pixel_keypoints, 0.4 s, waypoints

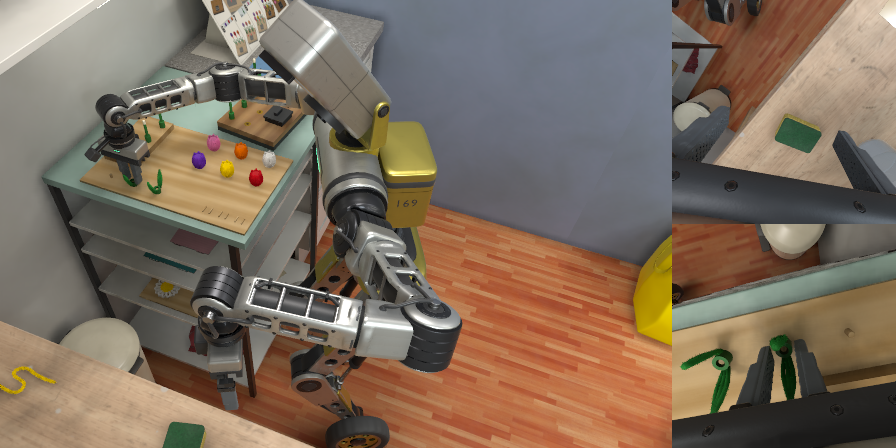R -526 -121 1461, -5 67 74, -93 -29 21, 23. L -170 236 921, -5 67 74, 11 74 -67, 110. Base. Camera 1056, 5 -67 -74

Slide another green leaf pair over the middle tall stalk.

R287378504304435503290428503 L388655500 B500500500
